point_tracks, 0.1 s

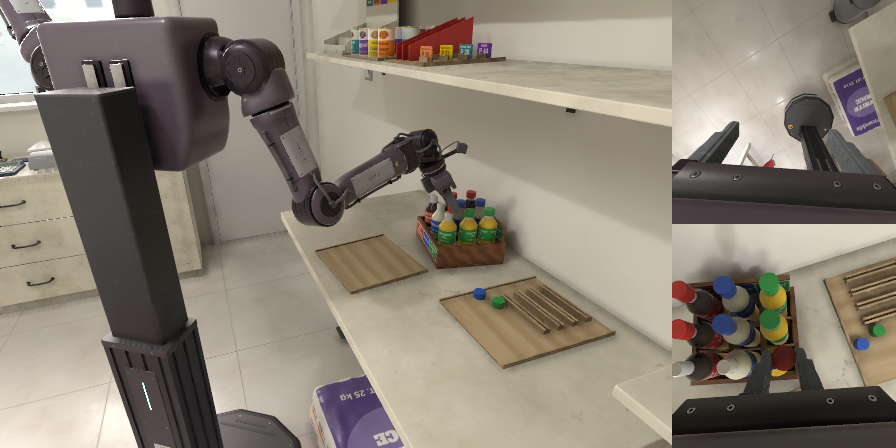R 326 -50 1170, 50 76 41, 10 42 -90, 29. L -563 -419 1276, 4 91 42, 96 8 -26, 110. Base. Camera 647, -4 -91 -42
0: (434.3, 170.0, 1.121)
1: (448.6, 201.8, 1.192)
2: (454.6, 208.4, 1.148)
10: (141.3, 42.8, 1.225)
11: (168.8, 85.6, 1.259)
12: (132.6, 85.7, 1.293)
base: (0.000, 0.000, 0.000)

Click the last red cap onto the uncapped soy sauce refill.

0: (428.2, 163.6, 1.169)
1: (443.5, 196.2, 1.229)
2: (446.0, 198.7, 1.211)
10: (141.4, 42.9, 1.226)
11: (168.9, 85.6, 1.260)
12: (132.7, 85.8, 1.293)
